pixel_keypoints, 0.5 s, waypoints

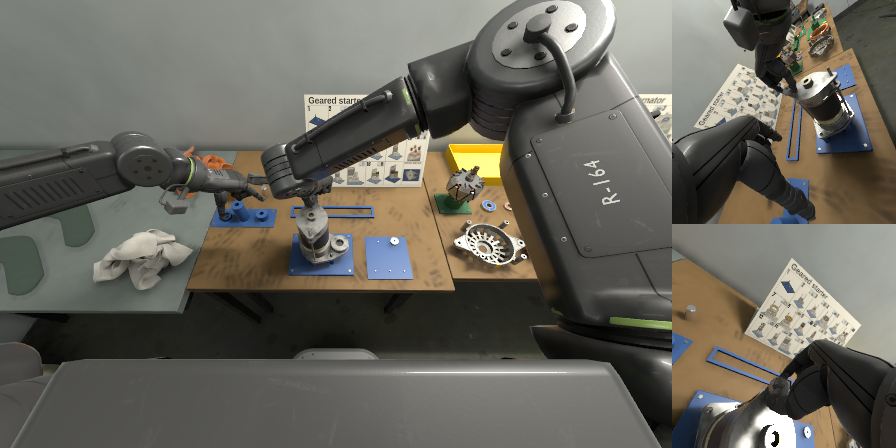R -56 -61 546, 0 56 83, 32 -79 53, 12, tips 14 22 105, 13 56 105, 6 38 53, -8 36 47, -18 35 43. L -217 -40 521, -1 56 83, -82 47 -32, 59, tips 13 9 104, 13 -87 104, 5 -37 62, -8 -34 55, -18 -33 50. Base. Head 0 56. Camera 627, 0 -56 -83

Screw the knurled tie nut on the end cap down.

R471403500474471496480453503t500495500i501504500m500498504r500499503l501498502 L385414499391484501420463497t500500500i500500500m500501499r500500500l501499499 B500500501 E500499
